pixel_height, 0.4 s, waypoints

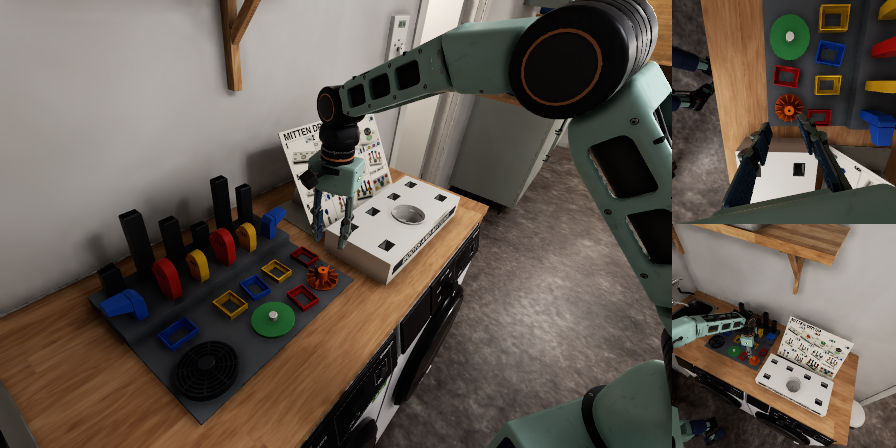R 27 454 591, 1 100 -1, -93 1 38, 46. Base. Camera 604, 5 58 81, 100 -9 0

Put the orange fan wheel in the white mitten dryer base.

R323263057502505501500
